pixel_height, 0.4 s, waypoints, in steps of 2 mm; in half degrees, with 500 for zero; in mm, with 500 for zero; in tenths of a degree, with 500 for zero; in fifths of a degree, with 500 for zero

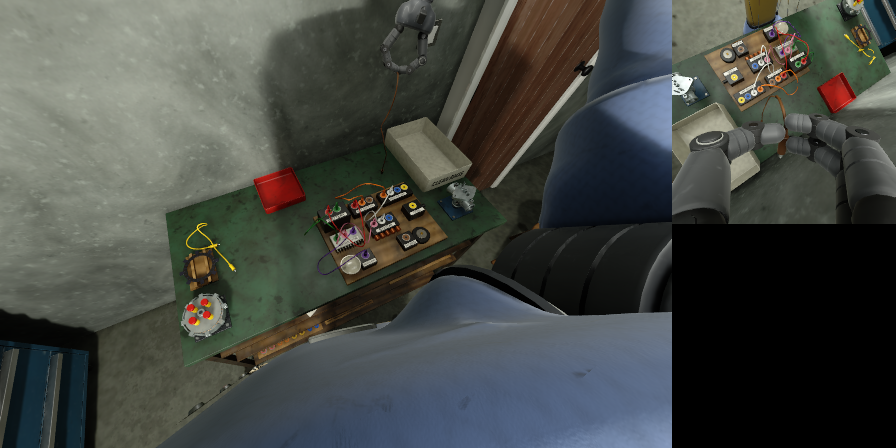R 192 443 834, -24 92 -32, -96 -19 18, 0, tips 0 -10 159, 15 10 159, -15 13 160. Base. Head -24 58. Camera 1742, 0 85 52, 100 0 0

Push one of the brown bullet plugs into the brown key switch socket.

R390104628476512510500t500504497i500499499m500496499 B500500500
